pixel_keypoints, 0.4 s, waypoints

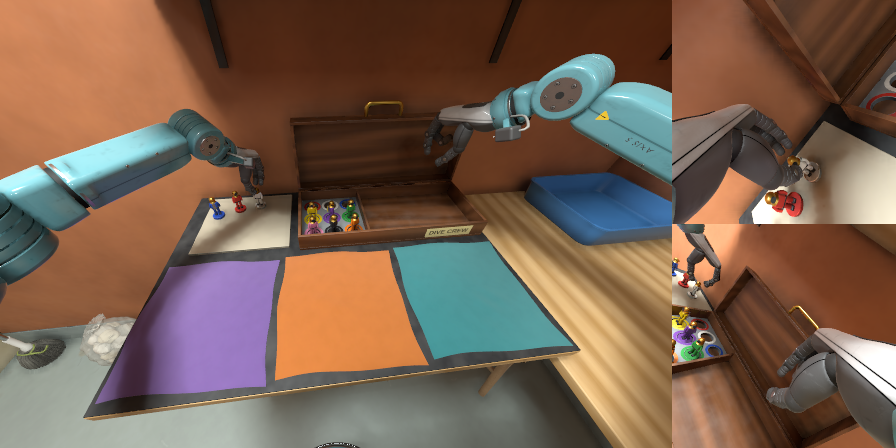R 218 -155 499, -16 53 83, -52 -76 38, 11, tips 15 28 124, 16 65 125, 7 44 74. L -222 -106 618, 1 67 74, -13 74 -66, 27, tips 15 -26 124, 21 -68 125, 4 -68 125. Base. Head -3 43. Camera 426, 0 -73 -68

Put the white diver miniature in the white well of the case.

R631316500602404498591388503t500500500i500500500m500500499 L407388514418453517422440508t500500500i500500500m500500500 B500500500 E500499
